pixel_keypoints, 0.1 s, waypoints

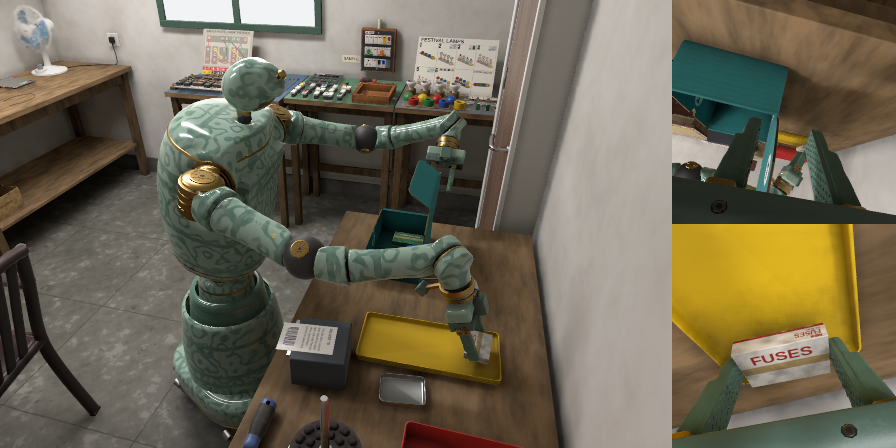R 295 247 1010, 36 86 36, 37 -49 79, 74. L 309 -109 1426, -23 94 -25, 96 17 -23, 40. Base. Camera 794, 0 -85 -53

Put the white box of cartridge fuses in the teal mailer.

R608576503621666505627626500 L609390500612447500592442500 B500500500
